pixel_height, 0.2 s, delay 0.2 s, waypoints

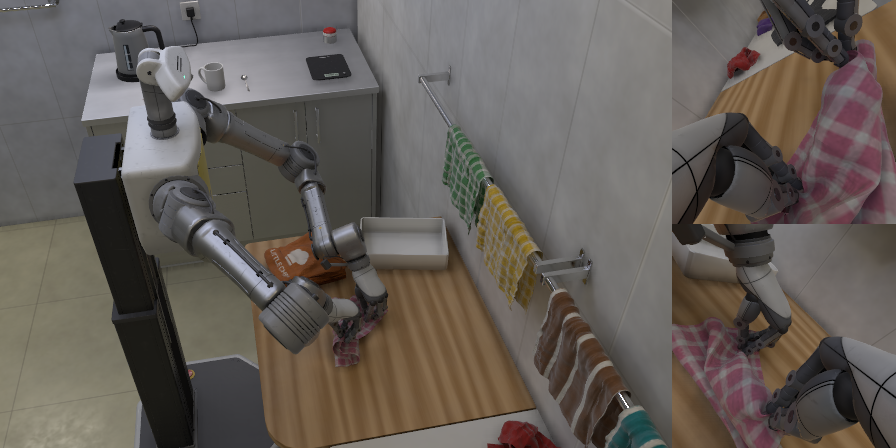R -19 1314 1155, 0 100 0, 91 0 42, 0, tips 18 45 135, 26 56 136, 7 58 136, -11 51 132. L 53 1383 1279, 0 100 0, -61 0 80, 0, tips 18 -47 134, 27 -55 136, 6 -55 136, -11 -52 131. Base. Camera 1400, -2 63 77, 100 3 0

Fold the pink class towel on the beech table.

R342332088500500500501t504535482i493479490m499488494r500501500 L368315012500499499500t504469483i493521491m499511494r500499500 B499500500
